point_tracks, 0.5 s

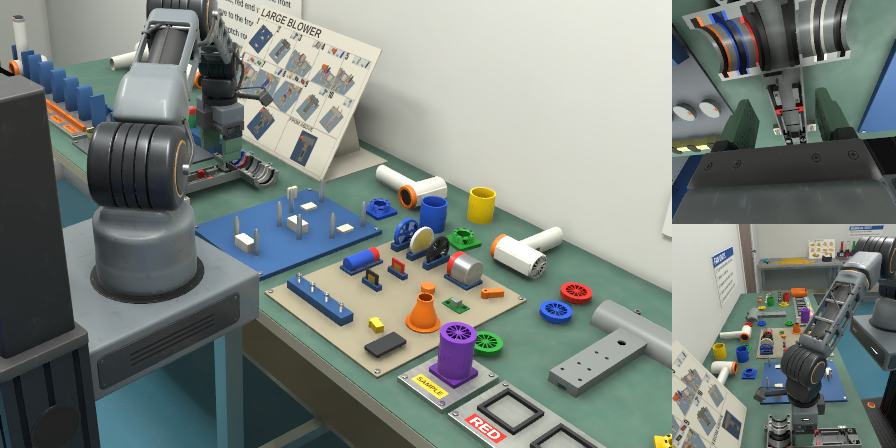R -235 -155 1762, -4 88 48, 64 39 -66, 68. Base. Camera 787, 4 -88 -48
0: (218.7, 91.5, 1.705)
1: (208.2, 140.3, 1.791)
2: (232.0, 154.6, 1.733)
base: (0.000, 0.000, 0.000)

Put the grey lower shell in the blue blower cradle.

0: (218.8, 92.7, 1.708)
1: (208.2, 141.2, 1.795)
2: (232.0, 155.7, 1.737)
